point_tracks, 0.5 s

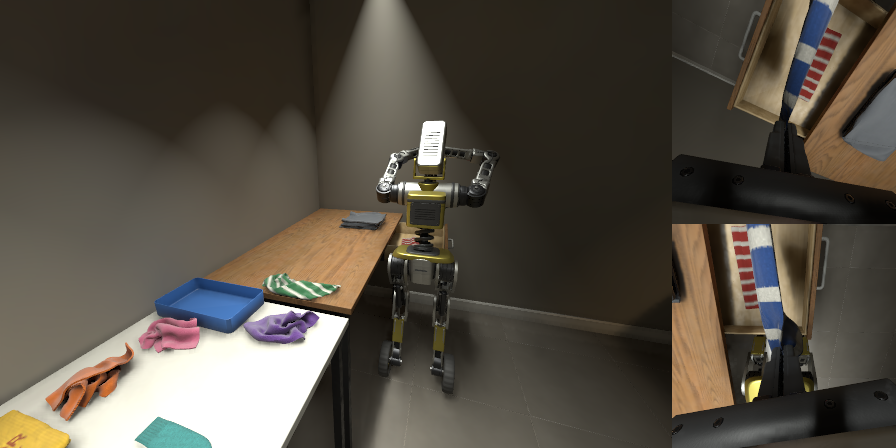R 575 -223 1666, 3 96 29, 99 0 -12, 2. L 614 -294 1894, 3 96 29, -99 -1 12, 3. Base. Camera 1430, -3 -96 -29
0: (433.1, 164.9, 1.631)
1: (429.7, 185.5, 1.667)
2: (433.6, 185.4, 1.665)
10: (426.9, 161.4, 1.859)
11: (424.0, 179.6, 1.895)
12: (427.5, 179.5, 1.893)
base: (0.000, 0.000, 0.000)

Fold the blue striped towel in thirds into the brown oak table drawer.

0: (432.4, 174.0, 1.656)
1: (429.3, 194.0, 1.694)
2: (432.8, 194.0, 1.689)
10: (431.0, 169.4, 1.880)
11: (428.2, 187.1, 1.918)
12: (431.3, 187.1, 1.913)
